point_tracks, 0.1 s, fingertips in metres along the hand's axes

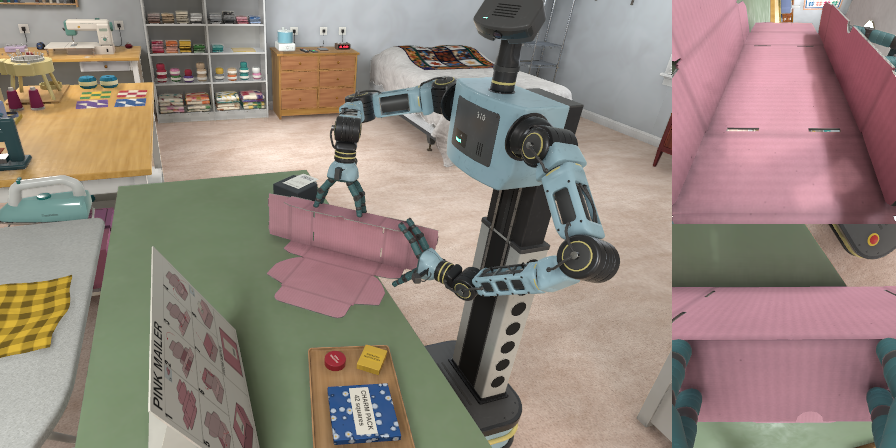R 12 -51 1368, -9 92 37, 93 22 -31, 112, tips 19 -67 131, 19 67 131, -19 66 131, -19 -66 131. L 175 76 1341, -74 -35 57, 5 -88 -47, 112, tips 19 91 116, 19 -96 111, -19 -94 113, -19 92 115. Base. Camera 1655, 4 -87 -49
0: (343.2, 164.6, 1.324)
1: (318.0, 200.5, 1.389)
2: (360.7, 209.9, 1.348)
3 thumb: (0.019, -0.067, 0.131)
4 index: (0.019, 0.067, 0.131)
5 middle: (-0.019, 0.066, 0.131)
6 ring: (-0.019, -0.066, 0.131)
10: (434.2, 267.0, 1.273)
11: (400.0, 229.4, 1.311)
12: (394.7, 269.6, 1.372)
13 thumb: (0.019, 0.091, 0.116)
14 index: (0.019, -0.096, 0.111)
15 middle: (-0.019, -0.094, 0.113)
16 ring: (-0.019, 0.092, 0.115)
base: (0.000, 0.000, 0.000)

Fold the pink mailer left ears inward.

0: (343.0, 167.8, 1.329)
1: (319.3, 203.9, 1.392)
2: (358.8, 212.7, 1.354)
3 thumb: (0.019, -0.063, 0.133)
4 index: (0.019, 0.060, 0.133)
5 middle: (-0.019, 0.065, 0.131)
6 ring: (-0.019, -0.064, 0.132)
10: (433.7, 267.1, 1.273)
11: (399.5, 229.5, 1.311)
12: (394.4, 269.8, 1.372)
13 thumb: (0.019, 0.083, 0.123)
14 index: (0.019, -0.083, 0.122)
15 middle: (-0.019, -0.084, 0.122)
16 ring: (-0.019, 0.082, 0.123)
